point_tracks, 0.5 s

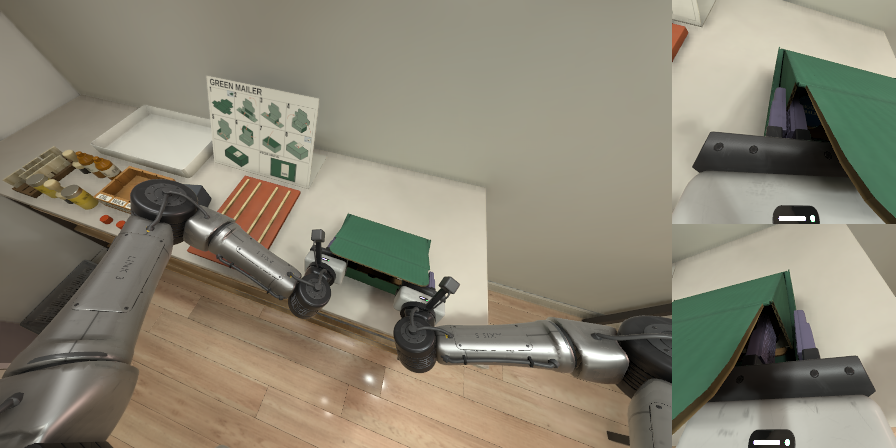R 209 130 550, 36 -54 76, 92 36 -17, 26. L 3 56 599, 34 -55 76, 94 27 -22, 2. Base. Head 18 58. Camera 1468, 0 -53 -85
0: (416.2, 318.1, 0.459)
1: (410.9, 272.2, 0.554)
2: (429.3, 279.6, 0.546)
10: (318.3, 276.7, 0.507)
11: (339.8, 245.0, 0.597)
12: (332.1, 242.6, 0.602)
base: (0.000, 0.000, 0.000)
head: (0.315, 1.012)

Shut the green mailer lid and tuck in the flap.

0: (441.4, 348.4, 0.413)
1: (435.6, 295.3, 0.508)
2: (444.5, 298.8, 0.504)
10: (318.3, 276.9, 0.508)
11: (339.6, 245.0, 0.597)
12: (332.4, 242.8, 0.601)
